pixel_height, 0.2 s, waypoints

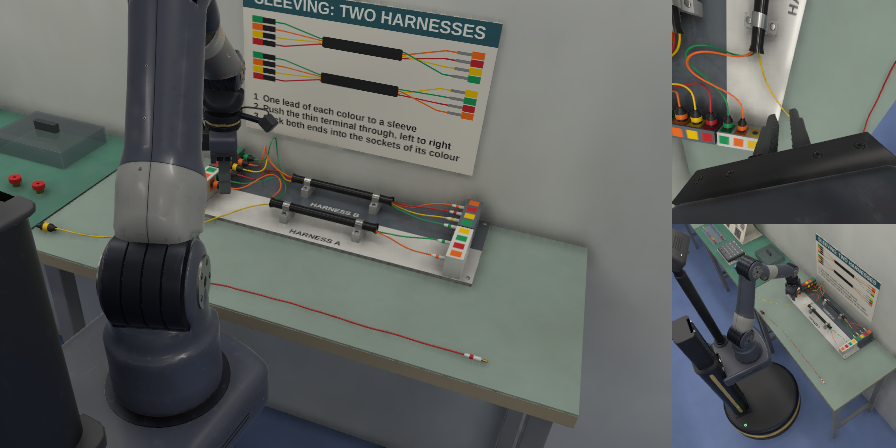R -177 601 1026, -2 100 1, 16 1 -99, 18. Base. Camera 691, 3 55 83, 100 -6 0

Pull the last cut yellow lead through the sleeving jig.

R214182093500490498500 B500500500
